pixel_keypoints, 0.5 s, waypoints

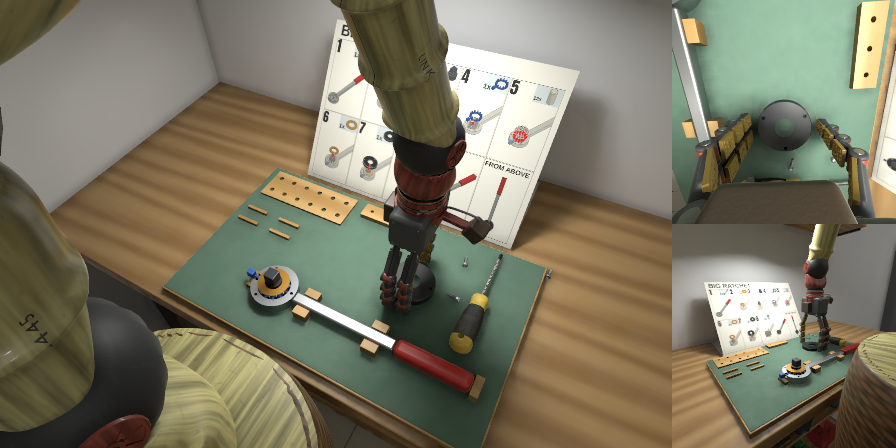R 120 87 743, 5 66 75, 52 -66 55, 94. Camera 654, -6 -66 -75

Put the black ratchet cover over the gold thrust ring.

R579506500562609510585550490
